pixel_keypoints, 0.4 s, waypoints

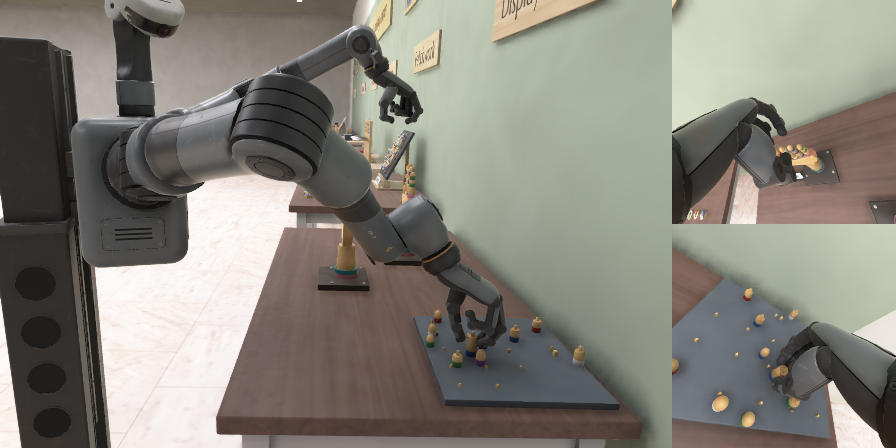R 230 189 826, -3 97 24, 97 9 -23, 18, tips 17 29 124, 25 64 125, 6 64 125, -13 40 67. L 161 -257 1247, -3 97 23, -95 5 -32, 14, tips 17 -25 107, 26 -68 110, 6 -44 75, -13 -40 67. Base. Camera 1156, 3 -97 -23

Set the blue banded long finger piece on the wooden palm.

R641576503625673502641676505t500502500i500492500m500492500r500500500 L564277499554350499568350501t500500500i500500500m500500500r500500500 B500500500
